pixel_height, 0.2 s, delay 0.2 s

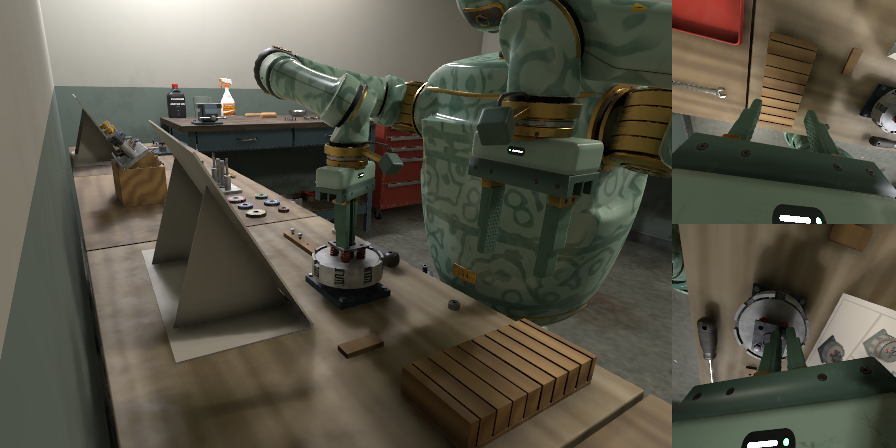R 21 241 663, 1 100 -1, -51 -1 -86, 9. L 190 164 420, -1 100 0, -52 0 86, 60. Base. Camera 342, 1 31 95, 100 -2 0

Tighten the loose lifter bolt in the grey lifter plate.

R344238101501612499491 L513251178 B500500500
